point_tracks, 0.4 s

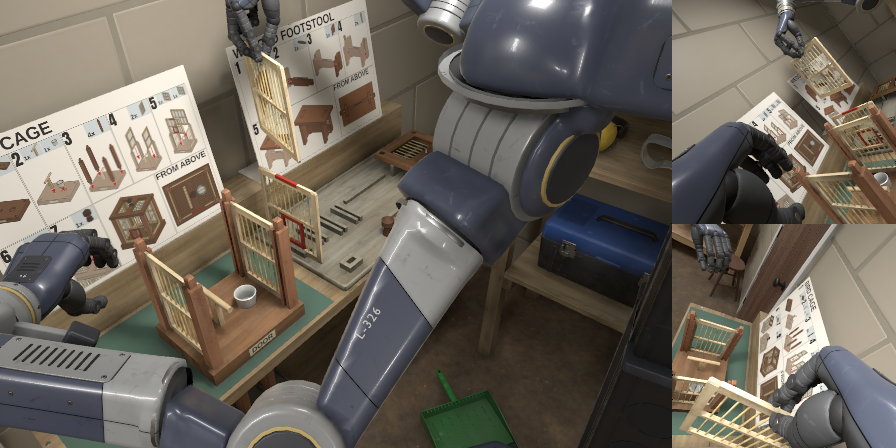R -127 -285 884, 5 83 56, -91 27 -32, 1, tips 14 37 124, 24 52 126, 6 54 125, -9 41 59, -20 37 55. L -290 70 663, 9 30 95, -4 95 -30, 34, tips 15 -22 124, 21 -71 126, 4 -71 126, -13 -72 122, -28 -74 109. Base. Camera 751, -5 -79 -61
0: (247.9, -28.6, 0.817)
1: (264.0, 49.6, 0.887)
2: (252.0, 51.7, 0.881)
3: (0.014, 0.037, 0.124)
4: (0.024, 0.052, 0.126)
5: (0.006, 0.054, 0.125)
6: (-0.009, 0.041, 0.059)
7: (-0.020, 0.037, 0.055)
10: (41.9, 256.4, 0.549)
11: (97.7, 301.4, 0.655)
12: (105.1, 258.2, 0.671)
13: (0.015, -0.022, 0.124)
14: (0.021, -0.071, 0.126)
15: (0.004, -0.071, 0.126)
16: (-0.013, -0.072, 0.122)
17: (-0.028, -0.074, 0.109)
base: (0.000, 0.000, 0.000)

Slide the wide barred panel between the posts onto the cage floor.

0: (209.6, -15.2, 0.775)
1: (226.6, 66.9, 0.842)
2: (214.0, 66.9, 0.842)
3: (0.018, 0.057, 0.117)
4: (0.022, 0.046, 0.124)
5: (0.006, 0.048, 0.121)
6: (-0.010, 0.040, 0.059)
7: (-0.020, 0.038, 0.055)
10: (41.8, 256.0, 0.549)
11: (97.5, 301.3, 0.655)
12: (105.0, 257.7, 0.671)
15: (0.004, -0.072, 0.126)
